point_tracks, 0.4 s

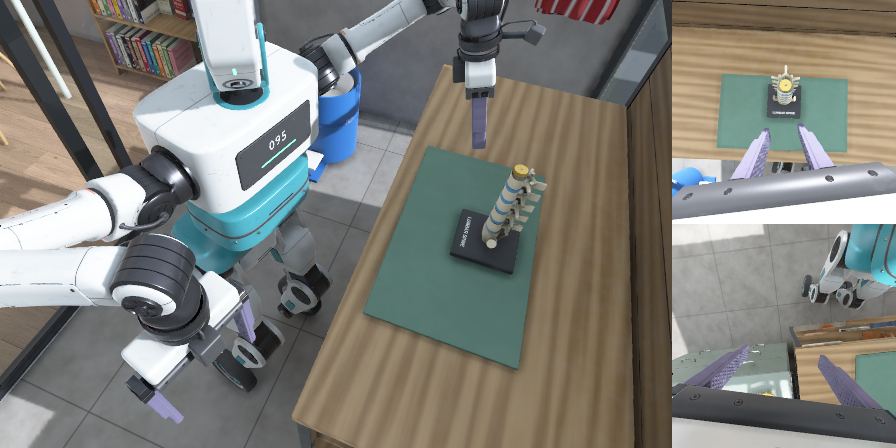R -173 205 608, -2 61 79, 60 -63 50, 128. L 281 -179 860, 22 67 71, -19 74 -64, 50. Base. Camera 889, 2 -61 -79
0: (190.1, 334.8, 0.513)
1: (169.3, 415.0, 0.571)
2: (247.9, 330.0, 0.645)
10: (478.3, 76.7, 0.774)
11: (477.8, 143.1, 0.837)
12: (477.2, 121.4, 0.882)
base: (0.000, 0.000, 0.000)

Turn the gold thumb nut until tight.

done
